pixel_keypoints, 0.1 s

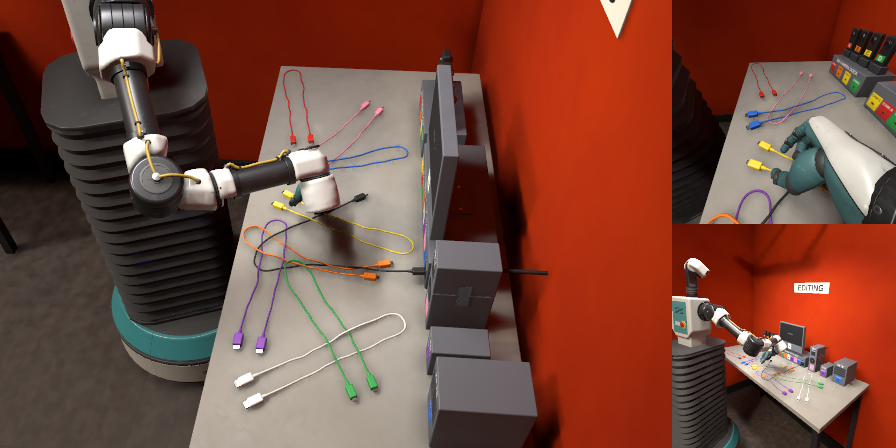R -90 -65 1459, -50 37 79, 47 -64 60, 14, tips 15 26 124, 15 68 125, 6 43 74, -10 40 66, -22 39 59. Base. Camera 1089, 0 -68 -73

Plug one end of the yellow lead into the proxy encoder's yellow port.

R482426505454464505461454503t500500500i500500500m500500499r500500500l501500499 B500500500
